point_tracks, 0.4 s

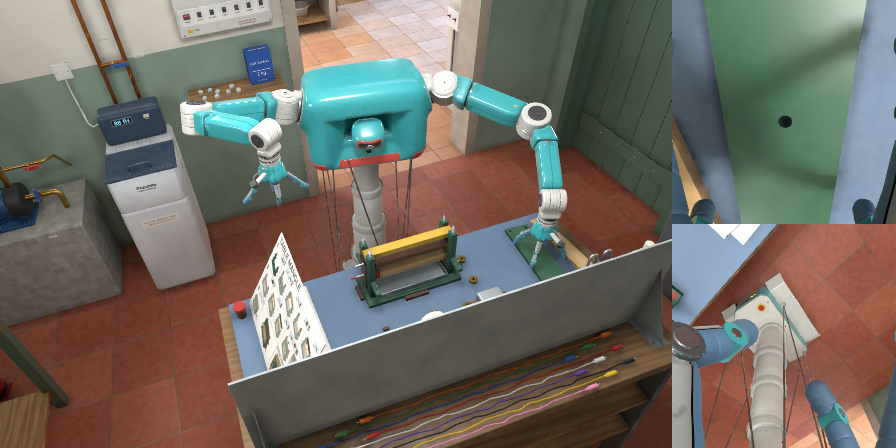R -176 -84 1505, 6 73 68, -31 -63 71, 45, tips 0 -29 123, 93 0 112, 0 29 123, -93 0 111. L 669 85 1669, 9 73 67, -53 61 -59, 126, tips 0 80 119, 80 0 119, 0 -79 119, -79 0 119. Base. Camera 1292, -8 -73 -67
0: (269.6, 162.0, 1.423)
1: (278.3, 201.4, 1.482)
2: (273.2, 188.4, 1.528)
3: (0.000, -0.029, 0.123)
4: (0.093, 0.000, 0.112)
5: (0.000, 0.029, 0.123)
6: (-0.093, 0.000, 0.111)
10: (545.5, 222.1, 1.588)
11: (532.0, 263.5, 1.625)
12: (544.7, 235.1, 1.712)
13: (0.000, 0.080, 0.119)
14: (0.080, 0.000, 0.119)
15: (0.000, -0.079, 0.119)
16: (-0.079, 0.000, 0.119)
base: (0.000, 0.000, 0.000)

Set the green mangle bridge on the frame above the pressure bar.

0: (269.5, 161.9, 1.423)
1: (278.2, 201.4, 1.482)
2: (273.1, 188.3, 1.528)
4: (0.097, 0.000, 0.108)
6: (-0.097, 0.000, 0.108)
10: (543.7, 228.2, 1.606)
11: (530.4, 269.0, 1.644)
12: (543.1, 240.6, 1.731)
13: (0.000, 0.079, 0.119)
15: (0.000, -0.080, 0.119)
16: (-0.080, 0.000, 0.119)
